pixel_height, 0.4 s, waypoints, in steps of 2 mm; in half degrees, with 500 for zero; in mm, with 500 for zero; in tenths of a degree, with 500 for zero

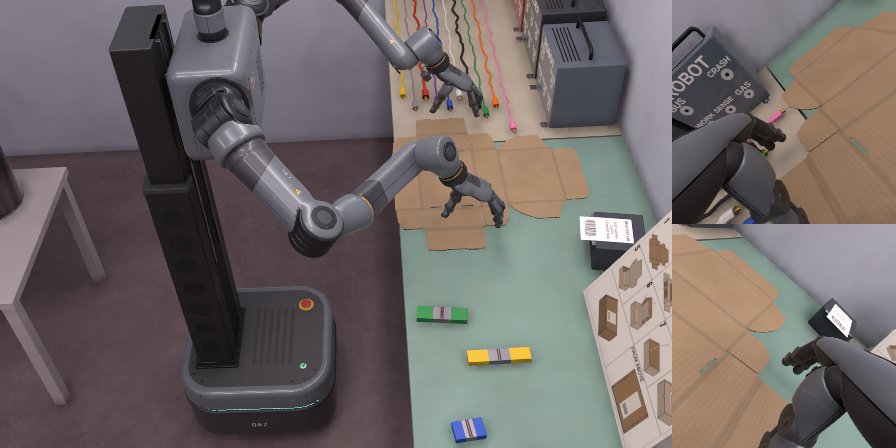R 224 1307 1362, -10 99 0, 99 10 0, 96, tips 17 -13 122, 29 106 123, 6 107 125, -18 107 121. L 232 1310 1779, -10 100 0, -100 -10 1, 96, tips 17 13 122, 29 -106 123, 6 -107 125, -18 -107 121. Base. Camera 2181, -5 69 72, 100 7 0

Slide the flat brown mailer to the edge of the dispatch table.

R469213437501500499500t500500500r500500500 L453108437500500499500 B500500500
